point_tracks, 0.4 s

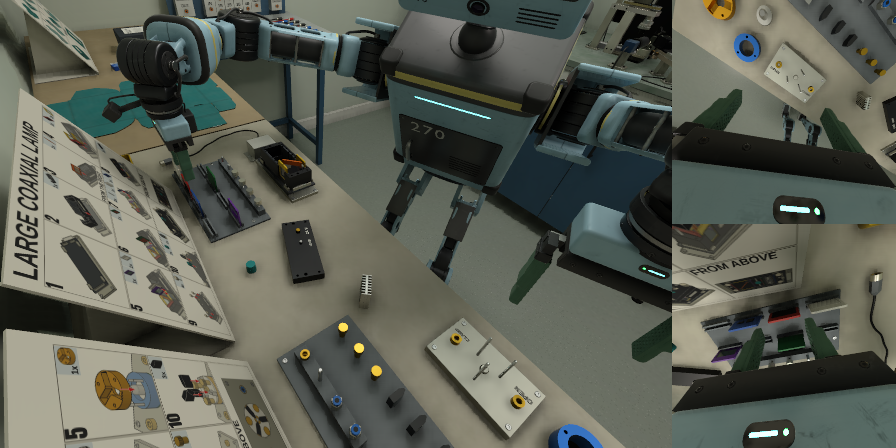R -324 -122 695, -5 71 70, -57 -60 56, 57. L 257 100 347, -5 71 70, -85 -40 34, 110. Base. Camera 1349, 6 -71 -70
0: (164.9, 111.8, 0.610)
1: (188.4, 174.7, 0.673)
2: (177.1, 156.8, 0.716)
10: (662.5, 240.5, 0.263)
11: (513.8, 288.4, 0.369)
12: (649.7, 349.4, 0.325)
base: (0.000, 0.000, 0.000)

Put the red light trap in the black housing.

0: (166.4, 117.2, 0.618)
1: (189.4, 178.9, 0.681)
2: (177.9, 160.7, 0.724)
10: (662.3, 240.9, 0.263)
11: (513.7, 288.6, 0.370)
12: (649.5, 349.7, 0.325)
